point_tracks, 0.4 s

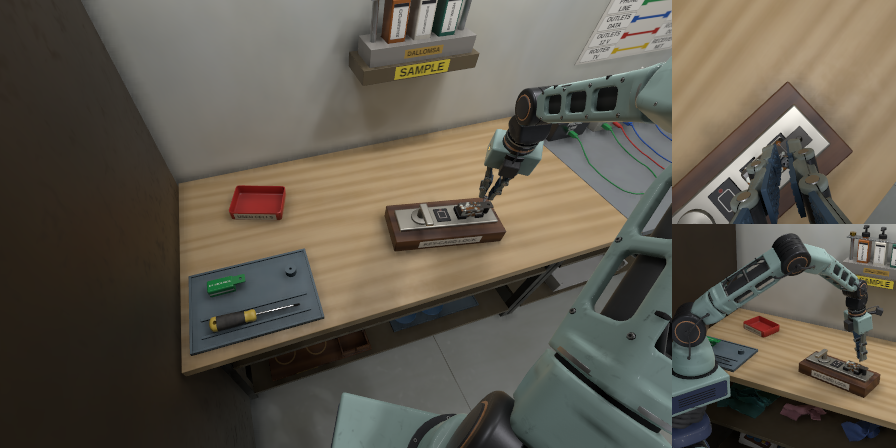R 388 -83 834, 7 46 89, 93 28 -22, 9. Base. Head 12 51. Camera 736, 0 -63 -78
0: (506.1, 160.9, 0.727)
1: (481.7, 188.9, 0.837)
2: (493.7, 191.9, 0.830)
base: (0.000, 0.000, 0.000)
head: (0.210, 0.891)

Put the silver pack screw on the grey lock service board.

0: (474.2, 161.9, 0.694)
1: (453.2, 191.9, 0.802)
2: (461.6, 193.1, 0.799)
head: (0.208, 0.890)
